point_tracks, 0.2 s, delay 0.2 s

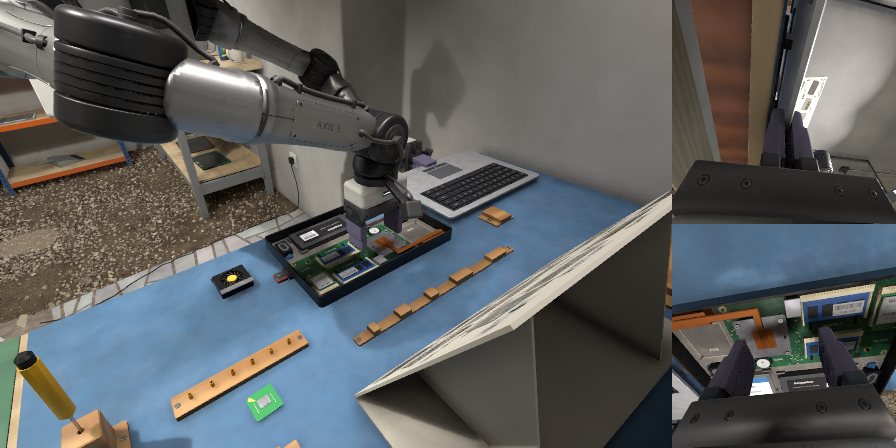R 70 13 625, 6 84 54, -82 35 -46, 69. L 244 -154 942, 55 42 -72, -6 -84 -54, 5. Base. Camera 406, -7 -84 -54
0: (374.7, 167.1, 0.560)
1: (393.6, 221.4, 0.645)
2: (354.7, 239.8, 0.605)
10: (396.6, 152.1, 1.029)
11: (427.6, 160.4, 0.936)
12: (426.9, 169.0, 0.949)
base: (0.000, 0.000, 0.000)

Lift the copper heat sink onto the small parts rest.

0: (385.0, 168.2, 0.579)
1: (403.0, 220.9, 0.663)
2: (365.1, 238.5, 0.624)
10: (396.6, 152.2, 1.029)
11: (427.5, 161.1, 0.937)
12: (427.0, 168.1, 0.948)
